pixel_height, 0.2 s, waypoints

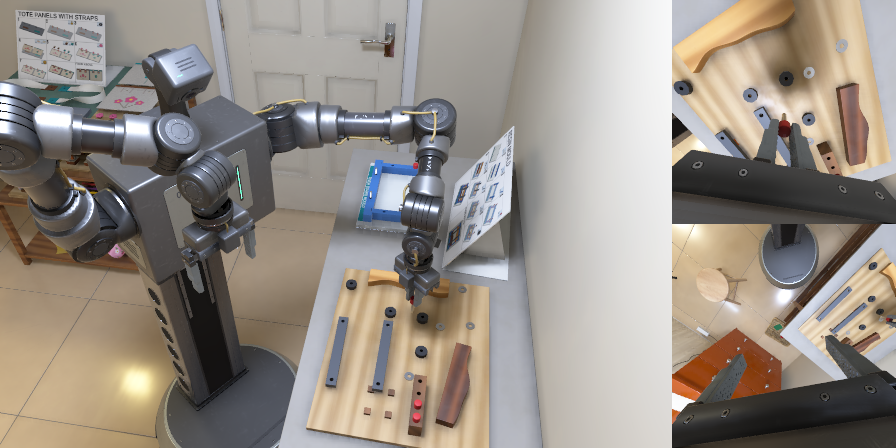R -216 787 746, 0 100 0, 70 0 71, 110. L 182 1128 957, 1 100 0, 63 -1 -78, 16. Base. Camera 1282, -1 67 74, 100 1 0

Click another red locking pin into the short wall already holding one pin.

R224266495500500500500 L410277153501500500492 B500500500
